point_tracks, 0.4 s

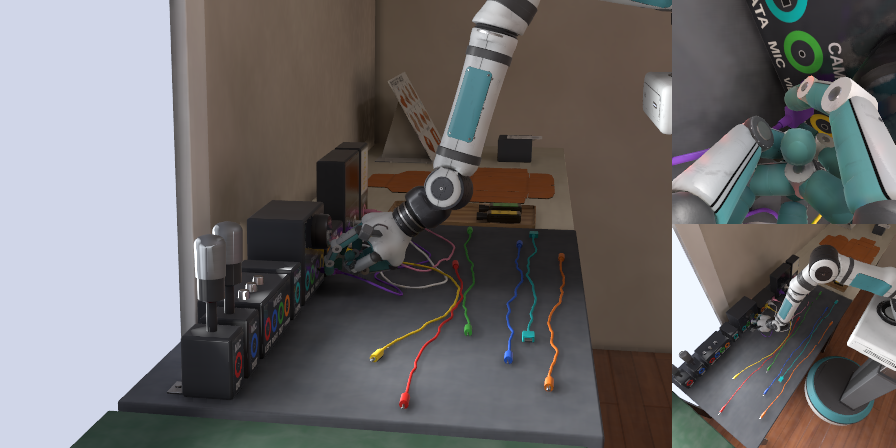R 5 87 1866, -74 58 33, 5 -44 90, 24, tips 0 22 116, 18 -10 145, 3 16 142, 18 -13 96, 23 8 74. Base. Camera 519, 0 -98 -21
0: (389.1, 232.9, 1.827)
1: (337.2, 278.1, 1.847)
2: (338.4, 266.2, 1.886)
3: (0.000, 0.022, 0.116)
4: (0.018, -0.010, 0.145)
5: (0.003, 0.016, 0.142)
6: (0.018, -0.013, 0.096)
7: (0.023, 0.008, 0.074)
base: (0.000, 0.000, 0.000)

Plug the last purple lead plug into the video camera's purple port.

0: (388.7, 232.9, 1.827)
1: (336.7, 278.5, 1.846)
2: (338.1, 265.9, 1.887)
3: (0.000, 0.032, 0.091)
4: (0.010, 0.002, 0.139)
5: (0.009, 0.004, 0.139)
6: (0.012, -0.017, 0.093)
7: (0.019, 0.006, 0.093)
